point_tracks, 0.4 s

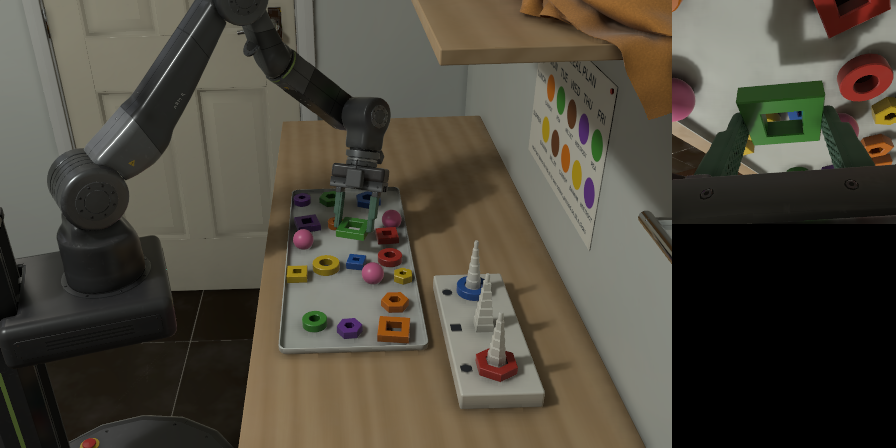R 38 0 1497, -12 99 10, 94 14 -30, 59. Base. Camera 1619, -3 -87 -50
0: (360.3, 165.3, 1.486)
1: (335.2, 220.5, 1.509)
2: (371.5, 225.9, 1.485)
base: (0.000, 0.000, 0.000)

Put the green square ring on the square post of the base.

0: (386.7, 158.9, 1.400)
1: (364.6, 218.9, 1.418)
2: (397.9, 222.3, 1.403)
